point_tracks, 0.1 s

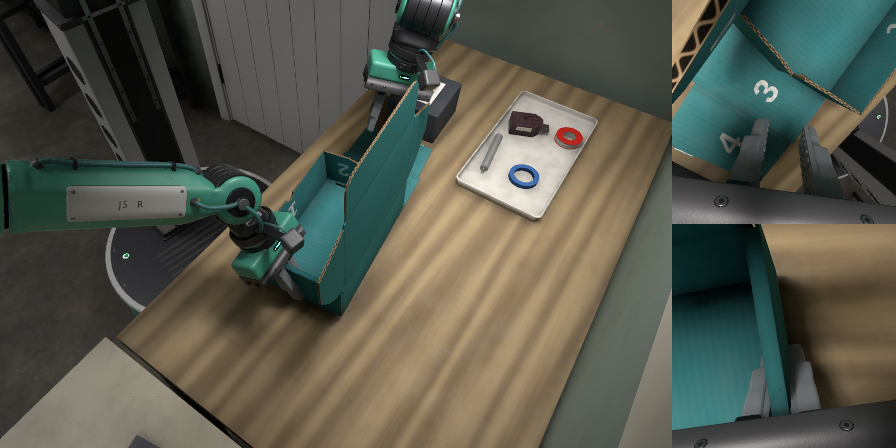R -59 103 790, 41 69 60, -47 72 -51, 9. L 80 -173 862, -25 69 68, -97 -16 -19, 26. Base. Camera 1502, -1 -59 -81
0: (260.2, 236.9, 0.718)
1: (302.5, 280.0, 0.797)
2: (293.2, 294.4, 0.782)
10: (404.5, 61.3, 0.780)
11: (368.2, 121.2, 0.858)
12: (393.4, 126.4, 0.867)
base: (0.000, 0.000, 0.000)

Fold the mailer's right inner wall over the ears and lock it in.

0: (247.1, 254.6, 0.704)
1: (291.6, 297.2, 0.782)
2: (285.1, 307.6, 0.772)
10: (410.1, 55.9, 0.791)
11: (375.3, 118.0, 0.863)
12: (395.2, 120.8, 0.875)
